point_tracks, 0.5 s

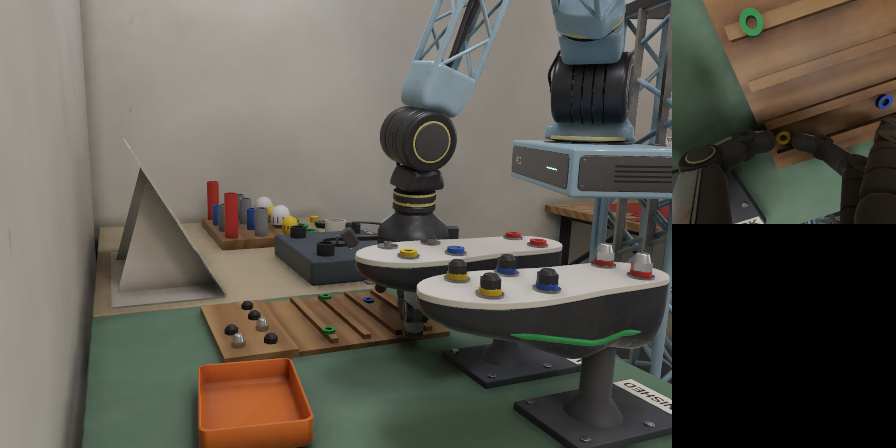R 107 149 856, -1 96 28, -1 -28 96, 19, tips 0 -22 158, 30 123 159, 0 20 161, -30 125 157. Camera 316, 1 -98 -18
0: (410.8, 246.7, 0.823)
1: (408.7, 328.8, 0.838)
2: (405.3, 317.2, 0.875)
3: (0.000, -0.022, 0.158)
4: (0.030, 0.123, 0.159)
5: (0.000, 0.020, 0.161)
6: (-0.030, 0.125, 0.157)

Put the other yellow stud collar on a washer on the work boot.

0: (410.2, 248.7, 0.824)
1: (407.7, 329.3, 0.843)
2: (405.1, 320.3, 0.872)
3: (0.000, -0.018, 0.157)
4: (0.030, 0.125, 0.156)
5: (0.000, 0.015, 0.160)
6: (-0.030, 0.124, 0.157)
